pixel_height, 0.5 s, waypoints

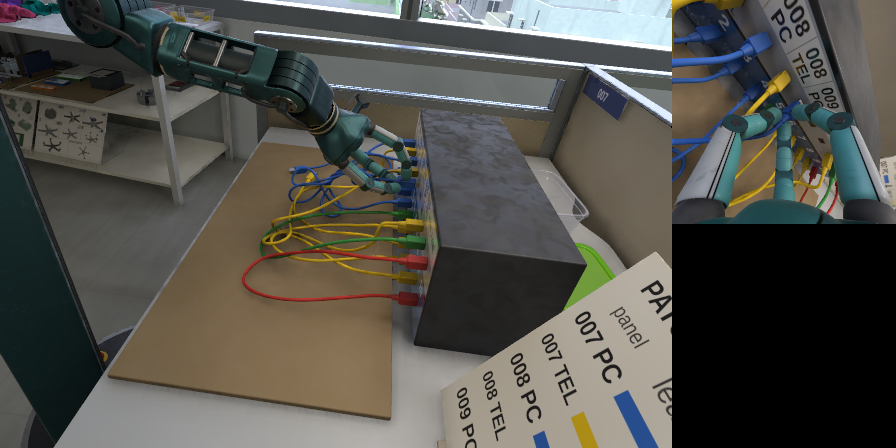R 123 333 620, 81 58 -10, 19 -41 -89, 11, tips 0 -12 153, 17 10 153, -8 5 153. Base. Camera 442, 4 57 82, 100 -7 0

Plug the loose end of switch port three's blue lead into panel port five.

R394180109500500500489t500511495i490494496m510494494 B500500500
